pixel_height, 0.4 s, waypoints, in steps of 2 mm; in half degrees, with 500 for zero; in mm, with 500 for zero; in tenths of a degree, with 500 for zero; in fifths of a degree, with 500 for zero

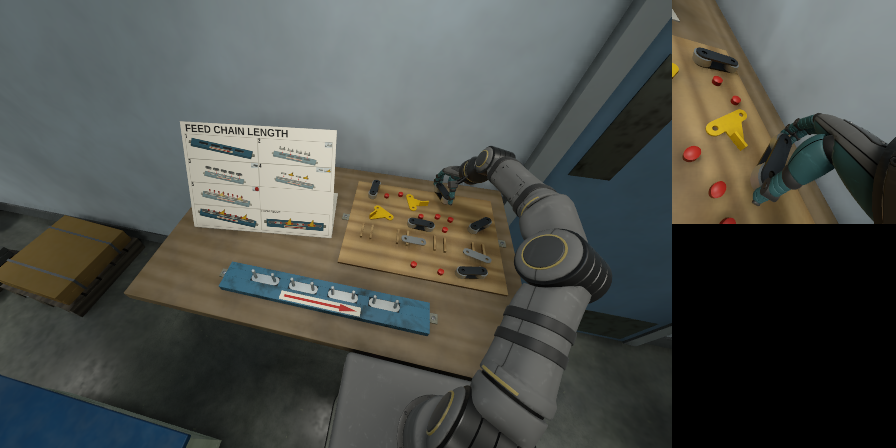R 332 574 606, -1 100 0, -18 0 98, 73, tips 12 -4 105, 21 82 105, 5 80 106. Base. Head 13 50. Camera 1504, 0 77 64, 100 0 0

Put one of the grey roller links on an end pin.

R420194477500454500485t502512502i499490501m500497500 B500500500
